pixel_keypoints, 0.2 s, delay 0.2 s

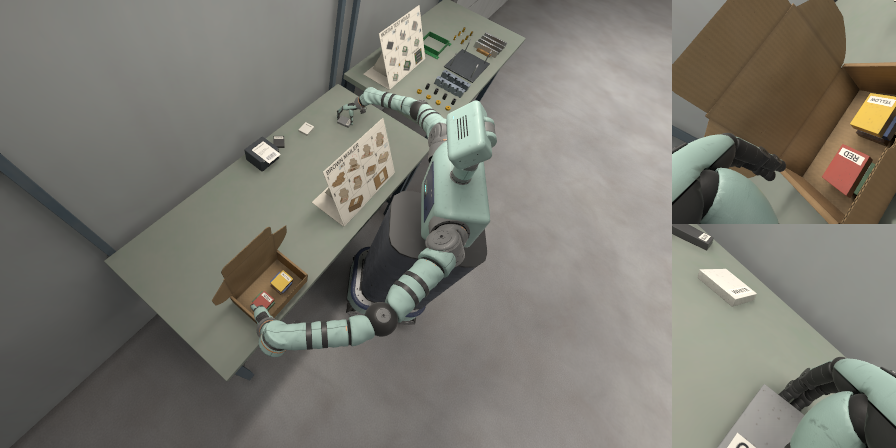R 48 -566 1755, -20 64 74, -90 -42 12, 66, tips 13 -3 105, 18 76 106, 3 76 105. L -229 311 1041, -11 48 87, 62 72 -31, 81, tips 12 10 103, 18 -87 105, 3 -90 106. Base. Camera 2045, 11 -48 -87

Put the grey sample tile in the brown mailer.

R513306475514341477502333476t501512502i500492501m500496500 L426628501437661501420623500t500501500i500499500m500500500 B500500500
